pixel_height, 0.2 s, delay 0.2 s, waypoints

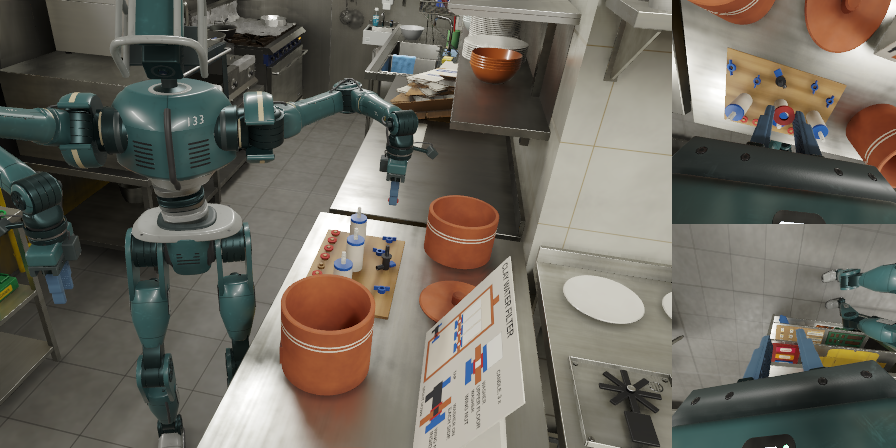R -491 656 821, 0 100 0, -13 0 99, 34. L 183 668 1275, -1 100 1, -17 1 -99, 27. Base. Camera 919, 2 51 86, 100 -4 0

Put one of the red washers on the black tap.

R061290262500499500500 L393196251500500500474 B500502492
